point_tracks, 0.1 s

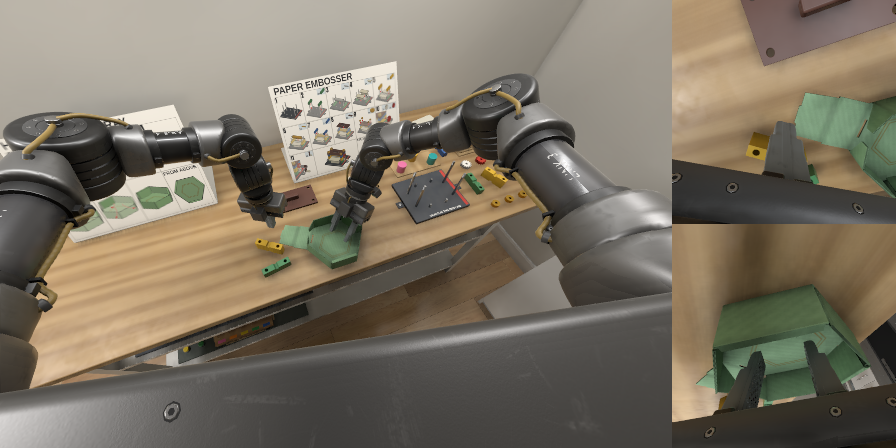R 13 25 748, -33 79 53, 76 55 -34, 44. L -186 -3 731, 0 53 85, 98 15 -9, 0. Base. Camera 680, 0 -53 -85
0: (354.4, 197.2, 0.685)
1: (331.2, 225.4, 0.759)
2: (347.9, 237.5, 0.738)
10: (259.6, 196.1, 0.629)
11: (273.6, 222.5, 0.730)
12: (266.9, 221.4, 0.732)
base: (0.000, 0.000, 0.000)

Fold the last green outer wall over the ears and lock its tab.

0: (353.8, 200.3, 0.698)
1: (331.1, 227.6, 0.773)
2: (347.4, 239.6, 0.751)
10: (264.1, 204.9, 0.662)
11: (276.9, 229.0, 0.763)
12: (270.5, 228.0, 0.764)
